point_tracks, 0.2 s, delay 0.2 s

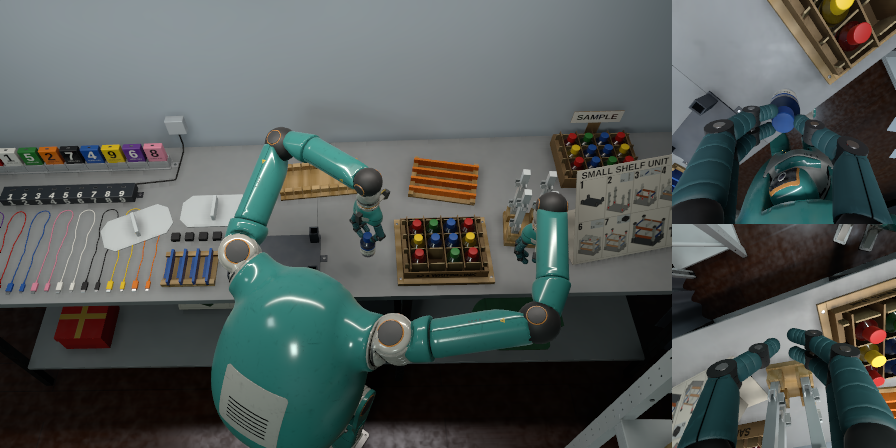R 535 92 1606, 5 58 82, -96 -20 21, 8, tips 0 -13 145, 12 11 146, -12 12 146. L 90 29 1640, 4 57 82, 70 57 -43, 17, tips 0 19 145, 12 -14 146, -12 -16 146. Base. Camera 1551, -5 -57 -82
0: (539.9, 232.1, 1.508)
1: (535.0, 257.7, 1.603)
2: (524.6, 255.5, 1.608)
3: (0.000, -0.013, 0.145)
4: (0.012, 0.011, 0.146)
5: (-0.012, 0.012, 0.146)
10: (367.1, 208.3, 1.542)
11: (371.9, 237.3, 1.632)
12: (362.4, 229.7, 1.648)
13: (0.000, 0.019, 0.145)
14: (0.012, -0.014, 0.146)
15: (-0.012, -0.016, 0.146)
base: (0.000, 0.000, 0.000)

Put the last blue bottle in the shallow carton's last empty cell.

0: (539.9, 232.0, 1.507)
1: (535.0, 257.6, 1.602)
2: (524.6, 255.5, 1.608)
3: (0.000, -0.012, 0.145)
10: (403.3, 207.8, 1.534)
11: (404.5, 235.2, 1.628)
12: (398.6, 230.7, 1.637)
13: (0.000, 0.010, 0.142)
14: (0.012, -0.009, 0.144)
15: (-0.012, -0.007, 0.143)
